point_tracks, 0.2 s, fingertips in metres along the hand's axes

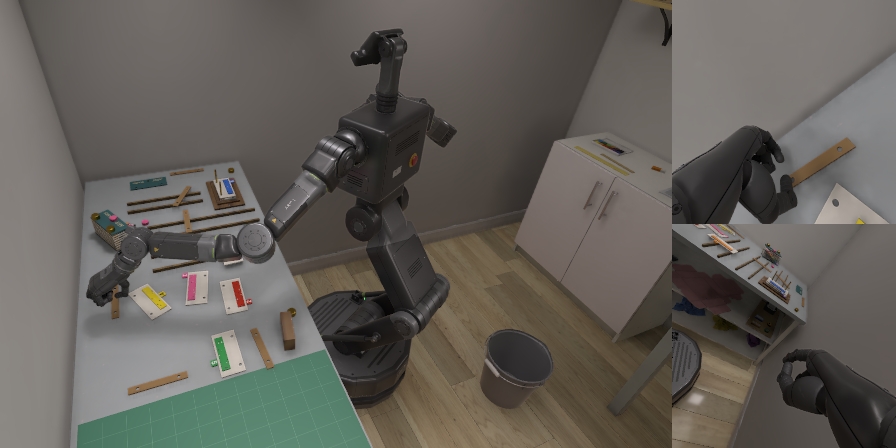R 94 -395 1922, -6 80 60, -97 9 -21, 0, tips 33 78 94, 29 110 121, 6 40 64, -10 38 58, -22 38 54. L -629 214 1223, -8 79 60, 92 -17 35, 9, tips 17 -30 107, 18 -64 107, 6 -43 74, -10 -40 66, -21 -40 60. Base. Camera 1811, 6 -79 -61
0: (358.9, 107.5, 1.849)
1: (358.6, 133.3, 1.924)
2: (354.2, 133.5, 1.920)
3 thumb: (0.033, 0.078, 0.094)
4 index: (0.029, 0.110, 0.121)
5 middle: (0.006, 0.040, 0.064)
6 ring: (-0.010, 0.038, 0.058)
7 little: (-0.022, 0.038, 0.054)
10: (100.2, 268.1, 1.151)
11: (116.3, 298.2, 1.228)
12: (105.1, 300.6, 1.218)
13 thumb: (0.017, -0.030, 0.107)
14 index: (0.018, -0.064, 0.107)
15 middle: (0.006, -0.043, 0.074)
16 ring: (-0.010, -0.040, 0.066)
17 little: (-0.021, -0.040, 0.060)
base: (0.000, 0.000, 0.000)

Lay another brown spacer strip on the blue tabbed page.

0: (359.0, 107.4, 1.849)
1: (358.6, 133.3, 1.924)
2: (354.3, 133.5, 1.920)
3 thumb: (0.033, 0.078, 0.095)
4 index: (0.029, 0.110, 0.122)
7 little: (-0.022, 0.038, 0.055)
10: (100.5, 268.9, 1.153)
11: (116.6, 299.0, 1.230)
12: (105.3, 301.4, 1.220)
13 thumb: (0.017, -0.031, 0.106)
14 index: (0.018, -0.065, 0.108)
